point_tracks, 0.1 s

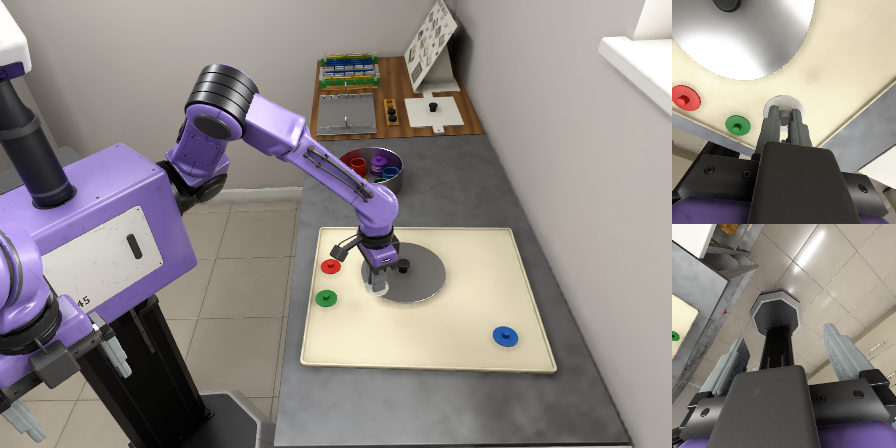R -301 199 548, 6 76 64, -67 50 -54, 94. L 87 125 1013, 6 77 64, 35 58 -73, 14. Base. Camera 857, -6 -76 -64
0: (29.0, 330.1, 0.471)
1: (122.5, 360.9, 0.579)
2: (27.8, 429.4, 0.517)
10: (375.0, 239.5, 0.936)
11: (378.7, 286.2, 1.000)
12: (372.2, 275.6, 1.025)
base: (0.000, 0.000, 0.000)

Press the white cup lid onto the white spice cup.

0: (30.0, 329.7, 0.471)
1: (123.2, 360.7, 0.579)
2: (28.6, 429.1, 0.518)
10: (369.8, 218.4, 0.988)
11: (372.1, 261.8, 1.058)
12: (368.6, 256.2, 1.072)
